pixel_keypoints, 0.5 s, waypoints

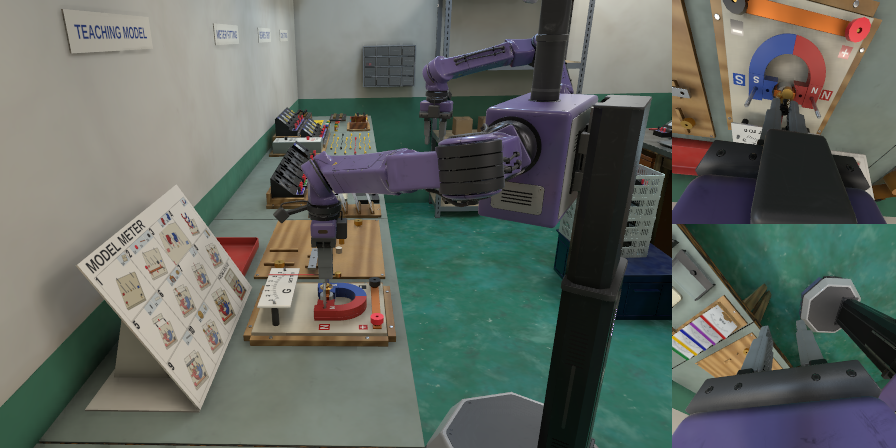R 314 -265 1574, 2 94 35, 93 11 -35, 35. L -21 99 1047, 2 94 35, -4 35 -94, 13. Base. Camera 558, -2 -94 -35

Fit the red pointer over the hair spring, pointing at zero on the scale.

R599317500588374500605375500 L487503507488584512489578501 B500500500
